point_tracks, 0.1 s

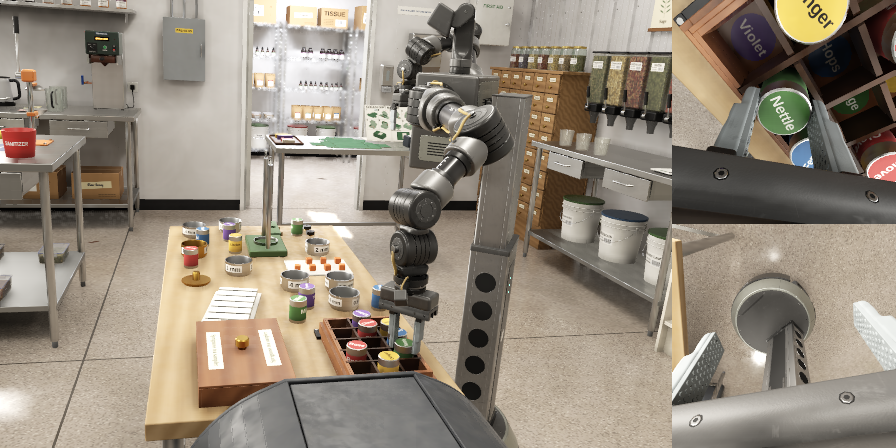R 260 -370 2328, -6 96 26, 79 -12 61, 110. L 141 246 1264, -5 96 26, -84 -18 50, 40. Base. Camera 625, 6 -96 -26
0: (406.5, 92.9, 2.297)
1: (391.2, 125.6, 2.289)
2: (415.9, 124.8, 2.368)
10: (408.8, 288.3, 1.232)
11: (390.7, 338.8, 1.279)
12: (417.2, 347.1, 1.248)
base: (0.000, 0.000, 0.000)

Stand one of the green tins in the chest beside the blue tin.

0: (406.4, 92.9, 2.297)
1: (391.1, 125.6, 2.289)
2: (415.8, 124.8, 2.368)
10: (408.8, 288.4, 1.232)
11: (387.3, 337.8, 1.283)
12: (420.8, 348.4, 1.244)
